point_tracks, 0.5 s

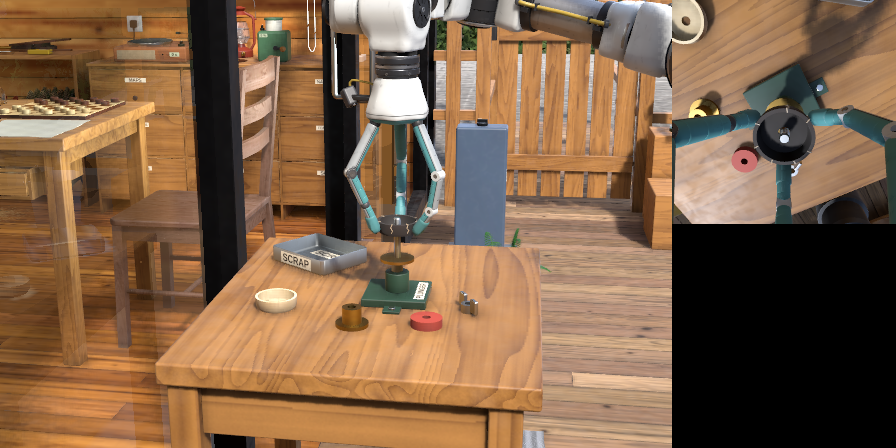R 85 -1 1347, 2 96 27, 93 -11 35, 52, tips 0 -32 199, 27 17 199, -28 16 199. Camera 1296, -2 -96 -27
0: (396.3, 136.7, 1.315)
1: (372.5, 225.1, 1.335)
2: (419.4, 219.3, 1.359)
3: (0.000, -0.032, 0.199)
4: (0.027, 0.017, 0.199)
5: (-0.028, 0.016, 0.199)

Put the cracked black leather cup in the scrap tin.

0: (370.9, 89.7, 1.345)
1: (352.8, 176.2, 1.368)
2: (389.9, 172.6, 1.386)
3: (0.000, -0.022, 0.196)
4: (0.014, 0.009, 0.195)
5: (-0.015, 0.009, 0.196)
